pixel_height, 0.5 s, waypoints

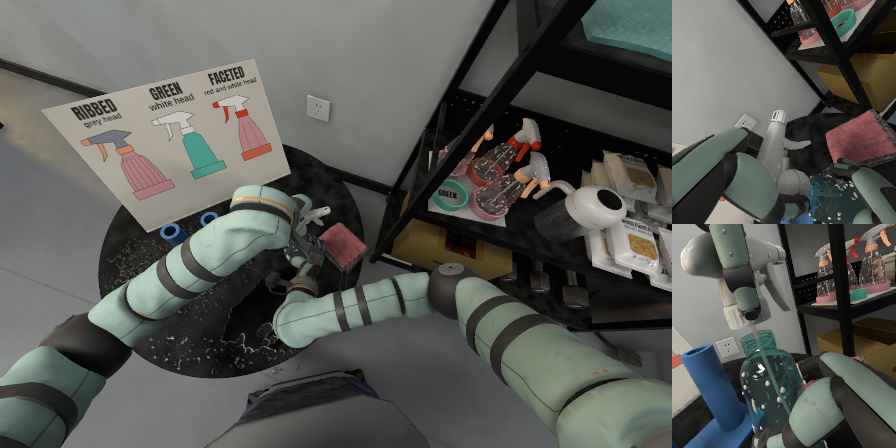R -33 571 218, -49 50 71, 83 1 56, 50, tips 12 7 105, 17 68 105, 3 72 105. L -28 465 217, -4 100 -5, -34 -6 -94, 26, tips 13 -18 104, 18 -56 105, 4 -57 105. Base. Head -12 34. Camera 636, 9 90 44, 99 -10 0

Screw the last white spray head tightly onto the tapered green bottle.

R298243065500500500486t499528495i500482497m500490499 L298226162501424501486t502473491i498518493m500511496
